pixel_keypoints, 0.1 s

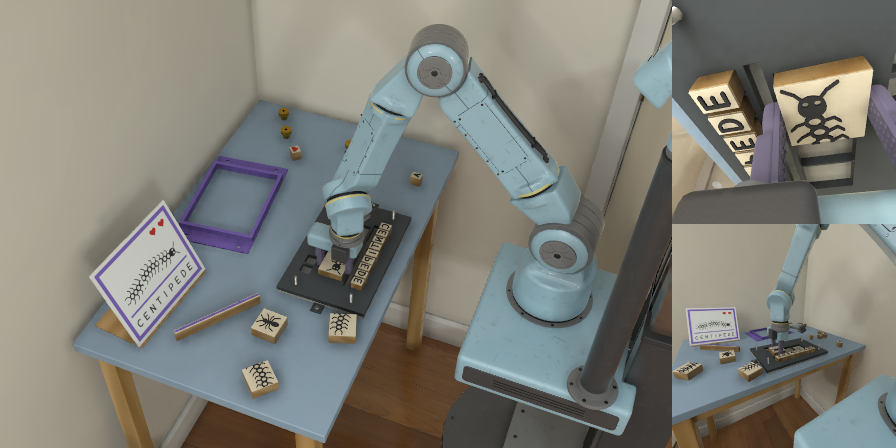R 21 88 1724, 0 70 72, -92 -28 27, 51. Base. Camera 1331, 0 -70 -72

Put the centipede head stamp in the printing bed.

R510502500528572499490554502
